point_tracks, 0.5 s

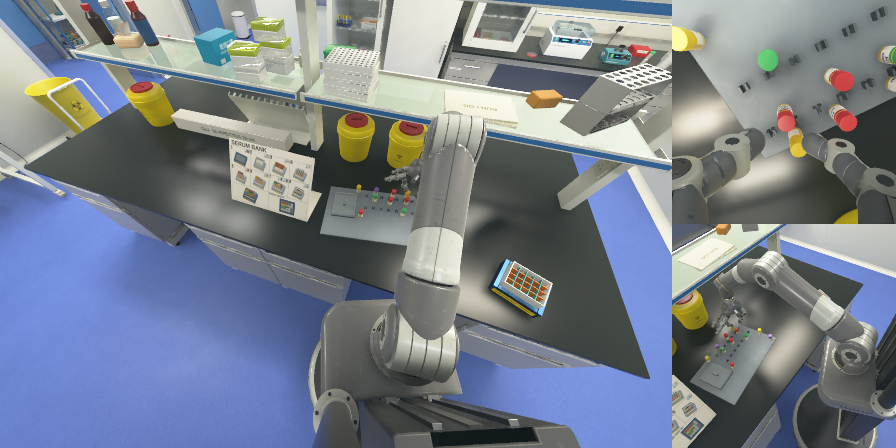R 352 -153 1036, -4 53 85, -76 -56 31, 33, tips 0 -29 175, 30 125 157, 0 27 178, -30 125 157. Base. Camera 891, 0 -55 -83
0: (420.7, 171.1, 0.934)
1: (416.1, 192.9, 1.028)
2: (406.2, 187.0, 1.044)
3: (0.000, -0.029, 0.175)
4: (0.030, 0.125, 0.157)
5: (0.000, 0.027, 0.178)
6: (-0.030, 0.125, 0.157)
base: (0.000, 0.000, 0.000)

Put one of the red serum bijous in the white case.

0: (419.3, 171.5, 0.942)
1: (414.7, 192.9, 1.037)
2: (405.0, 187.0, 1.053)
3: (0.000, -0.030, 0.175)
